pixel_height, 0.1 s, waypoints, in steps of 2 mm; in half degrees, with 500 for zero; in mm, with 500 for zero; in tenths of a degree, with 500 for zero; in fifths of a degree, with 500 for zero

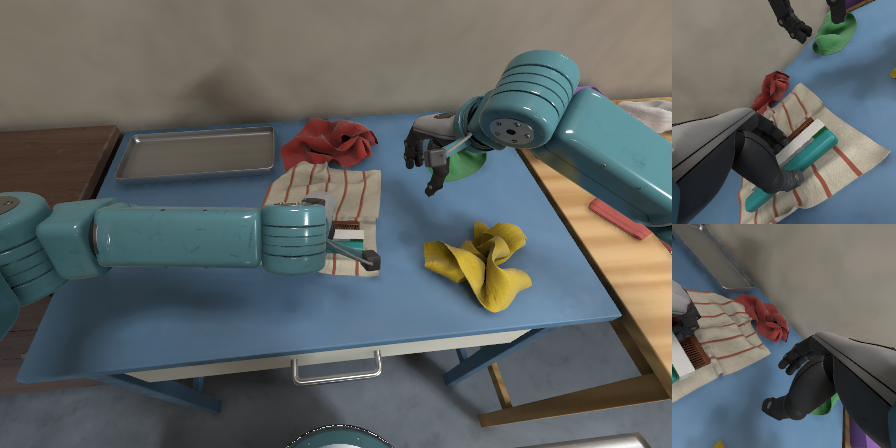R 141 373 368, 0 100 -1, -27 0 96, 50, tips 15 14 124, 21 79 126, 4 80 125. L -22 458 299, 1 100 8, -4 8 -100, 36, tips 15 -20 124, 21 -71 125, 4 -71 126. Base. Head -6 54. Camera 1261, 0 81 58, 100 0 0

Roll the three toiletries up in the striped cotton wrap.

R421174444501499500501t500500500i500500500m500500500 L322237402499500501486t500491499i500505499m500504499 B500500500 E501500
